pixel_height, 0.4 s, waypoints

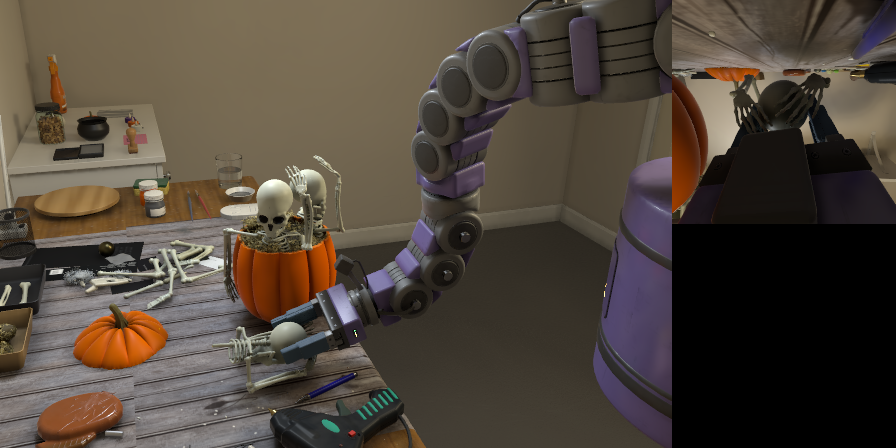R -77 568 869, -92 32 -23, 30 18 -94, 61. Base. Camera 638, 0 39 92, 100 -1 0

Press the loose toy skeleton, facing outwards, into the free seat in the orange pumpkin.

R270304140507495479490 B499500500
